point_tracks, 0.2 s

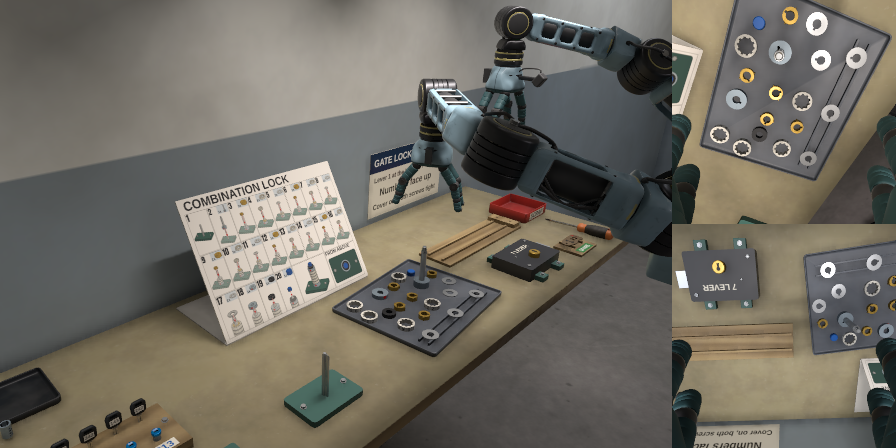R 367 -218 1253, -2 92 39, -72 26 -64, 112, tips 19 -66 131, 19 66 131, -19 66 131, -19 -66 131. L 198 -53 1199, -2 92 39, 95 14 -29, 112, tips 19 66 131, 19 -66 131, -19 -66 131, -19 66 131. Base. Camera 660, 2 -92 -39
0: (505.8, 70.9, 1.206)
1: (513.6, 121.6, 1.295)
2: (482.2, 130.2, 1.210)
3: (0.019, -0.066, 0.131)
4: (0.019, 0.066, 0.131)
5: (-0.019, 0.066, 0.131)
6: (-0.019, -0.066, 0.131)
10: (432.0, 143.7, 1.152)
11: (458.2, 202.1, 1.180)
12: (397.3, 194.3, 1.218)
13: (0.019, 0.066, 0.131)
14: (0.019, -0.066, 0.131)
15: (-0.019, -0.066, 0.131)
16: (-0.019, 0.066, 0.131)
base: (0.000, 0.000, 0.000)

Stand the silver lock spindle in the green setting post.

0: (505.8, 70.9, 1.206)
1: (513.6, 121.6, 1.295)
2: (482.3, 130.2, 1.210)
10: (432.6, 143.5, 1.152)
11: (458.8, 201.9, 1.180)
12: (397.9, 194.0, 1.218)
